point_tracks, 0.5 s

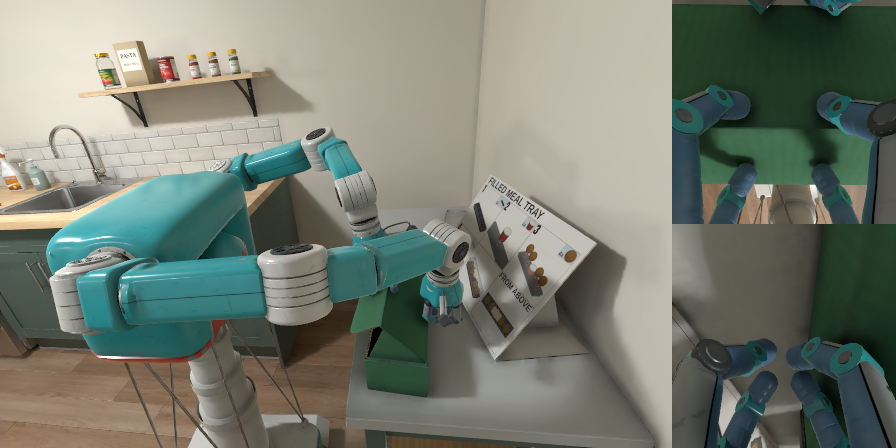R 227 199 725, 16 77 61, -54 -45 71, 18, tips 0 -16 123, 11 0 121, 0 16 123, -15 0 123. L 102 125 728, 30 89 36, 49 18 -85, 59, tips 0 36 123, 37 0 123, 0 -36 123, -37 0 123. Base. Camera 584, -11 -90 -42
0: (441.3, 277.4, 0.651)
1: (446.2, 320.2, 0.711)
2: (432.8, 308.9, 0.738)
3: (0.000, -0.016, 0.123)
4: (0.011, 0.000, 0.121)
5: (0.000, 0.016, 0.123)
6: (-0.015, 0.000, 0.123)
10: (367.2, 232.3, 0.685)
11: (393.3, 286.6, 0.694)
12: (371.2, 274.7, 0.761)
13: (0.000, 0.036, 0.123)
14: (0.037, 0.000, 0.123)
15: (0.000, -0.036, 0.123)
16: (-0.037, 0.000, 0.123)
base: (0.000, 0.000, 0.000)

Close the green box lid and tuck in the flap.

0: (440.5, 278.2, 0.654)
1: (445.3, 320.8, 0.714)
2: (432.0, 309.4, 0.741)
4: (0.021, 0.000, 0.125)
6: (-0.016, 0.000, 0.123)
10: (362.6, 236.7, 0.693)
11: (395.9, 287.4, 0.694)
12: (374.7, 278.2, 0.765)
15: (0.000, -0.037, 0.123)
16: (-0.036, 0.000, 0.124)
